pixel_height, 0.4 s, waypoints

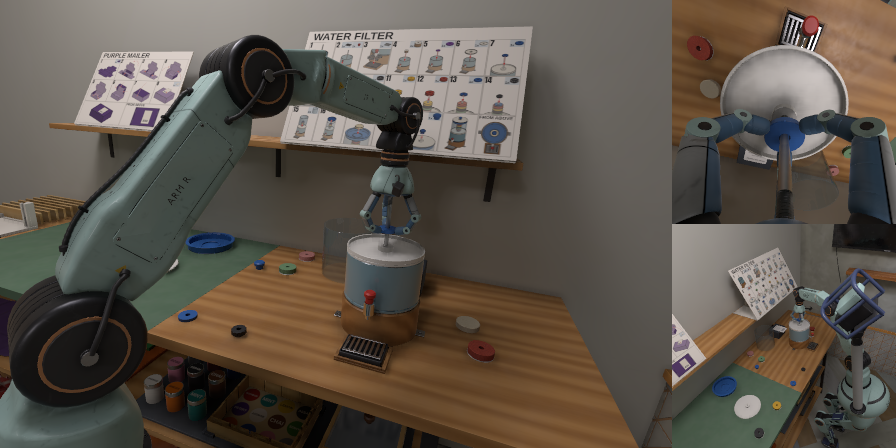R 129 246 765, 0 100 -1, -85 0 53, 37, tips 0 -25 132, 23 13 132, -23 14 132. Base. Camera 484, 2 29 96, 100 -5 0

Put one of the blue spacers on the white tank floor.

R386231238500500500513t500492502i507503502m493504503 B500500500
